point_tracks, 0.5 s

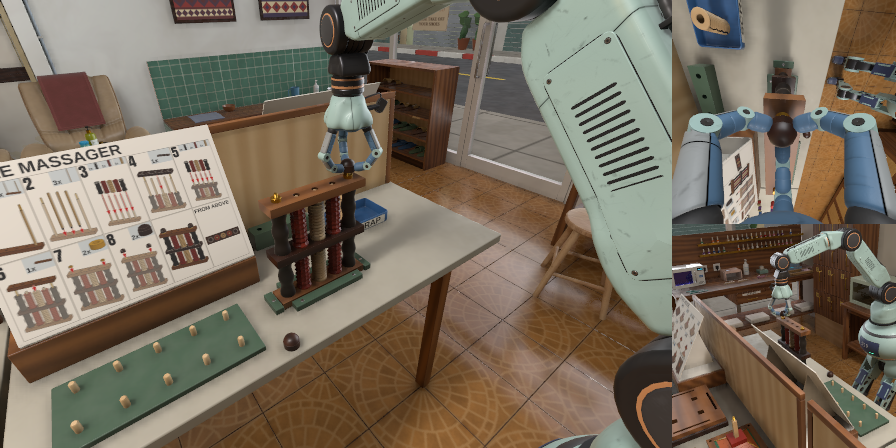R 25 -111 704, 3 85 52, 17 51 -84, 26, tips 0 -22 132, 18 9 131, -19 9 132. Base. Camera 1360, -2 -85 -53
0: (346.8, 109.0, 0.641)
1: (345.1, 164.9, 0.723)
2: (349.6, 173.2, 0.684)
3: (0.000, -0.022, 0.132)
4: (0.018, 0.009, 0.131)
5: (-0.019, 0.009, 0.132)
base: (0.000, 0.000, 0.000)

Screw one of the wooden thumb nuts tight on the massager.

0: (346.9, 109.7, 0.642)
1: (345.9, 166.6, 0.718)
2: (348.9, 172.4, 0.691)
3: (0.000, -0.016, 0.128)
4: (0.012, 0.004, 0.128)
5: (-0.010, 0.003, 0.127)
